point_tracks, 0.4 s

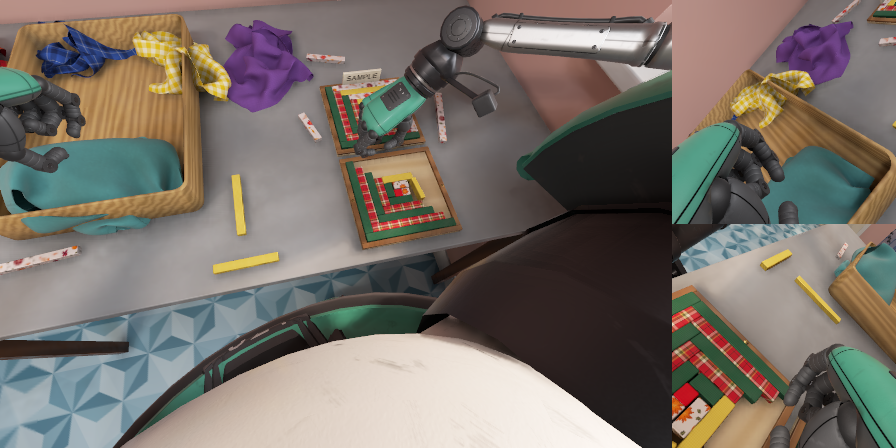R 81 -139 547, -3 38 92, -92 35 -18, 10, tips 17 29 107, 18 64 107, 6 44 74, -10 41 66, -22 39 59. L -345 -99 369, -5 39 92, -12 91 -39, 9, tips 18 -29 107, 18 -64 108, 7 -43 74, -10 -41 66, -21 -39 60. Base. Head -27 61. Camera 493, 6 -39 -92
0: (390.3, 103.2, 0.436)
1: (383.7, 148.7, 0.550)
2: (370.1, 153.4, 0.544)
3: (0.017, 0.029, 0.107)
4: (0.018, 0.064, 0.107)
5: (0.006, 0.044, 0.074)
6: (-0.010, 0.041, 0.066)
7: (-0.022, 0.039, 0.059)
10: (-35.8, 63.5, 0.258)
11: (65.3, 156.0, 0.363)
12: (76.1, 137.8, 0.374)
13: (0.018, -0.029, 0.107)
14: (0.018, -0.064, 0.108)
15: (0.007, -0.043, 0.074)
16: (-0.010, -0.041, 0.066)
17: (-0.021, -0.039, 0.060)
base: (0.000, 0.000, 0.000)
head: (-0.478, 1.058)

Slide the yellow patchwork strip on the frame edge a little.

0: (438.7, 138.6, 0.435)
1: (422.3, 177.8, 0.548)
2: (408.7, 181.8, 0.543)
4: (0.017, 0.064, 0.107)
7: (-0.021, 0.040, 0.059)
10: (-36.1, 63.5, 0.258)
11: (65.0, 156.1, 0.363)
12: (75.9, 137.8, 0.374)
14: (0.018, -0.064, 0.107)
15: (0.007, -0.044, 0.074)
16: (-0.010, -0.040, 0.065)
